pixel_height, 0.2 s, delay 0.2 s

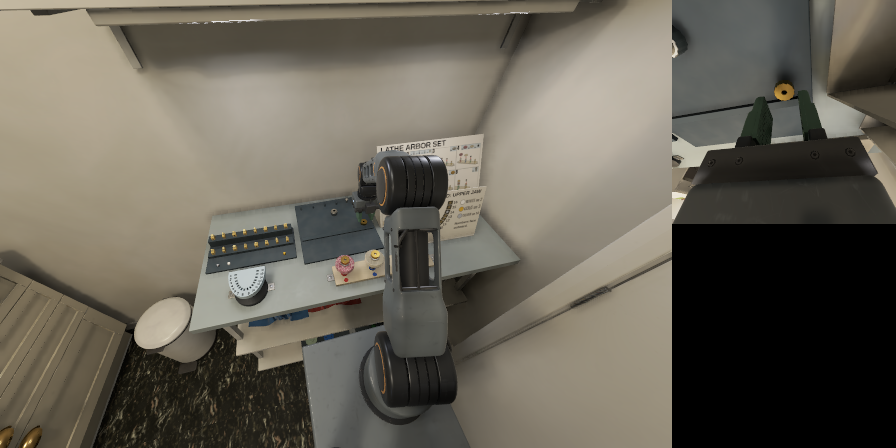R 108 606 584, 0 100 -1, 98 0 21, 34. Base. Camera 664, 0 75 67, 100 0 0

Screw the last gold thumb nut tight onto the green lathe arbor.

R363215052501497500500 B500500500
